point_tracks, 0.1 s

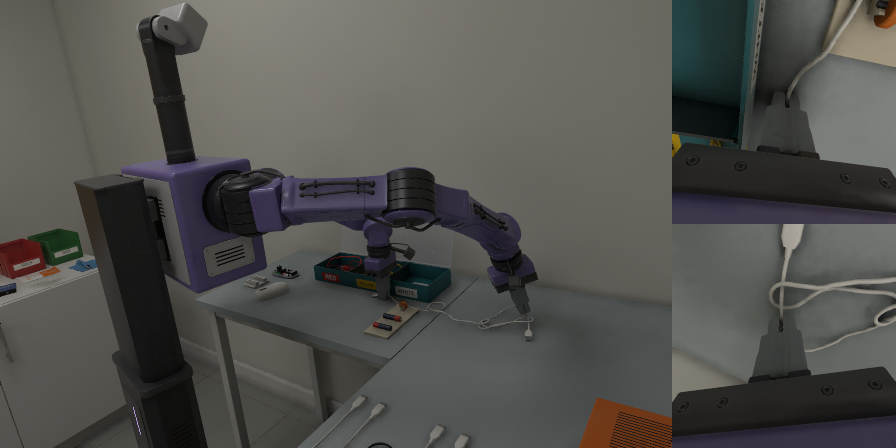R 446 197 1109, 40 85 35, -92 37 14, 2. L 136 203 1321, 12 96 26, -60 28 -75, 2. Base. Camera 573, -12 -96 -26
0: (508.1, 264.4, 1.067)
1: (526.2, 303.8, 1.107)
2: (517.1, 307.0, 1.110)
10: (379.0, 254.7, 1.290)
11: (380.7, 295.9, 1.313)
12: (384.8, 292.8, 1.330)
base: (0.000, 0.000, 0.000)

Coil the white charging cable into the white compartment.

0: (497.0, 258.9, 1.096)
1: (514.0, 297.8, 1.137)
2: (506.4, 300.9, 1.138)
10: (379.0, 254.7, 1.290)
11: (381.0, 295.7, 1.314)
12: (384.6, 292.9, 1.329)
